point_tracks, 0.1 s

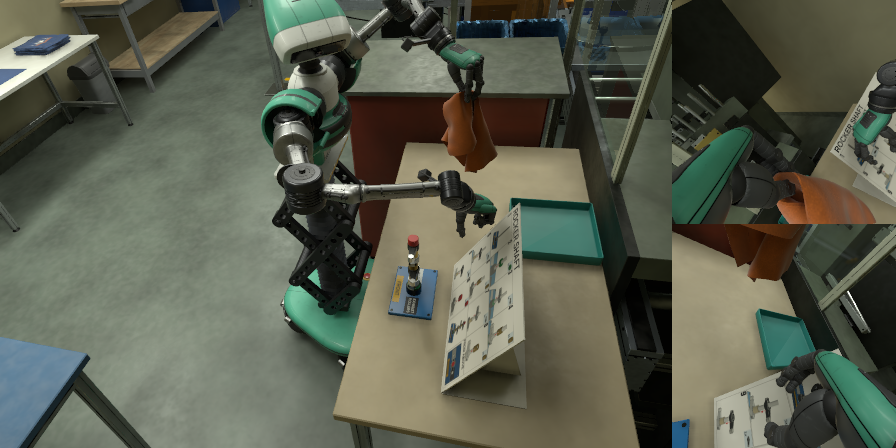R 351 9 1218, 11 74 66, 80 -46 38, 44, tips 15 17 124, 24 77 125, 6 77 125, -10 40 66, -21 40 59. L 343 -329 1205, 31 85 43, -59 -18 78, 0, tips 13 -39 126, 25 -48 125, 5 -51 127, -10 -43 56, -22 -42 51. Base. Camera 1922, -12 -74 -66
0: (473.6, 190.2, 1.138)
1: (461.0, 232.2, 1.206)
2: (478.1, 220.7, 1.230)
3: (0.015, 0.017, 0.124)
4: (0.024, 0.077, 0.125)
5: (0.006, 0.077, 0.125)
6: (-0.010, 0.040, 0.066)
7: (-0.021, 0.040, 0.059)
10: (459.0, 48.4, 1.154)
11: (465.0, 95.5, 1.213)
12: (471.3, 95.2, 1.197)
13: (0.013, -0.039, 0.126)
14: (0.025, -0.048, 0.125)
15: (0.005, -0.051, 0.127)
16: (-0.010, -0.043, 0.056)
17: (-0.022, -0.042, 0.051)
base: (0.000, 0.000, 0.000)

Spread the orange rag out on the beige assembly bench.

0: (473.6, 190.2, 1.138)
1: (461.1, 232.1, 1.206)
2: (478.1, 220.6, 1.230)
3: (0.015, 0.018, 0.124)
4: (0.024, 0.076, 0.125)
6: (-0.010, 0.040, 0.065)
7: (-0.021, 0.040, 0.060)
10: (457.7, 45.8, 1.124)
11: (466.0, 93.8, 1.181)
12: (472.7, 93.0, 1.165)
13: (0.017, -0.062, 0.117)
14: (0.021, -0.039, 0.121)
15: (0.006, -0.039, 0.120)
16: (-0.010, -0.044, 0.056)
17: (-0.021, -0.042, 0.051)
